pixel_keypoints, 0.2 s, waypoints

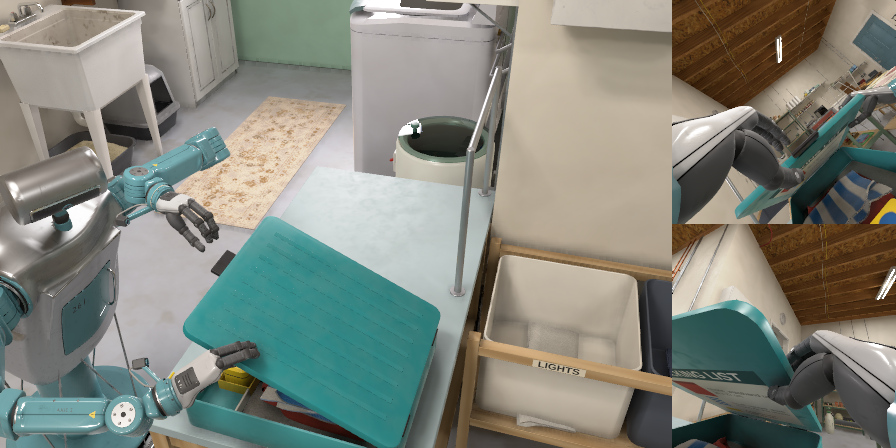R -163 235 1174, 73 -14 67, 52 -52 -67, 19, tips 15 30 124, 21 64 126, 4 64 125. L -273 35 1347, 61 79 1, -51 38 77, 40, tips 15 -19 125, 21 -74 125, 4 -75 125. Base. Camera 1893, -4 -82 -57

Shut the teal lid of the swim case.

R351721503404698501413687504t501504500i500501499m500501500 L331464490363539486371524489t500500499i500500500m500500500
